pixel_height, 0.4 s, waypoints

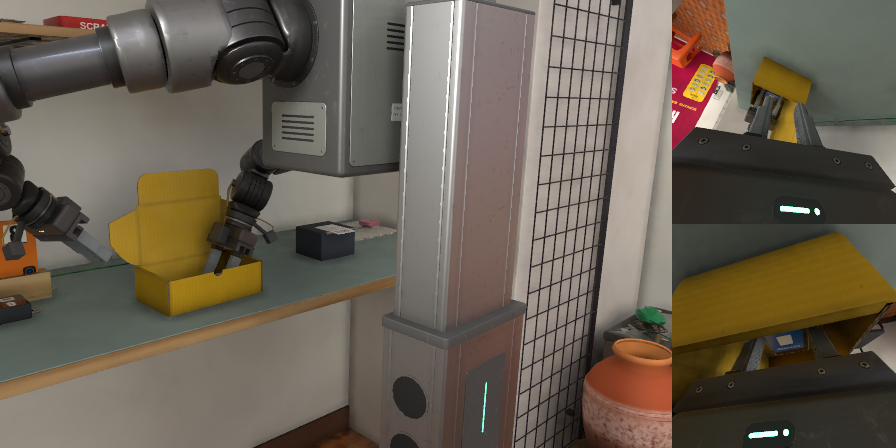R -250 386 1206, -34 88 -33, 70 0 -72, 57. L -424 284 1031, 51 70 51, -80 16 58, 30. Base. Camera 415, 0 21 98, 100 -2 0

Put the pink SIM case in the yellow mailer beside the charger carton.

R226245100500501500500 L096253131 B500500500
